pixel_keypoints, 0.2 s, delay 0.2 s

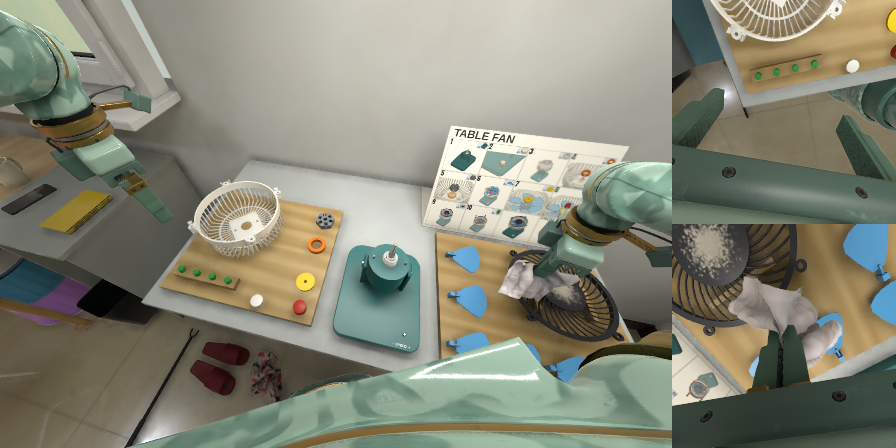R 427 95 464, 8 68 73, -56 64 -53, 2. L -336 -45 397, 0 62 79, 78 49 -38, 110. Base. Camera 1367, 0 -61 -79

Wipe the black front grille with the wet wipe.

R814517503752563510750570521 L252368502329487501295438501
